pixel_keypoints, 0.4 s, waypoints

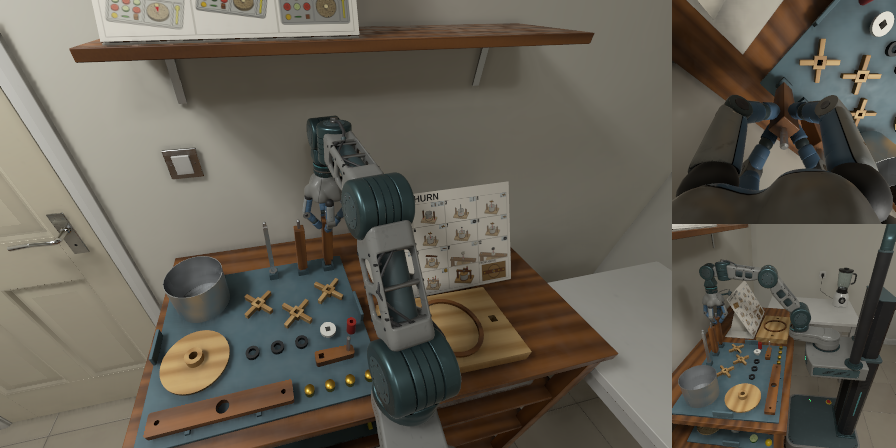R -27 -4 846, 0 79 62, -97 14 -18, 22, tips 0 -21 156, 21 0 157, 0 20 157, -20 0 157. Base. Head -13 38. Camera 709, 0 -79 -62

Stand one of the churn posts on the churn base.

R497427447502485450492487453t500514493i478500488m500478488r522500488 B500500500 E501500
